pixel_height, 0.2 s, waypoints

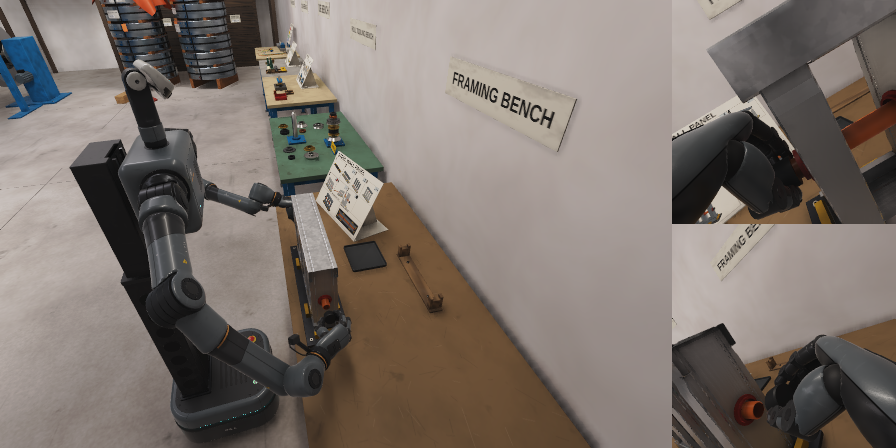R -42 807 670, -20 34 92, 95 -17 26, 24, tips 17 25 123, 25 66 125, 6 66 124, -14 43 56. L -161 827 1216, 40 91 -9, -91 38 -20, 30, tips 17 -22 123, 25 -68 125, 6 -68 125, -14 -60 121. Base. Camera 984, -2 57 82, 100 3 0

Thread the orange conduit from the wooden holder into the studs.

R329317177500500500485t504530489i499482494m500486494r500500500 L303220156500500500485t502482495i499513497m500506498r500500500 B500500500
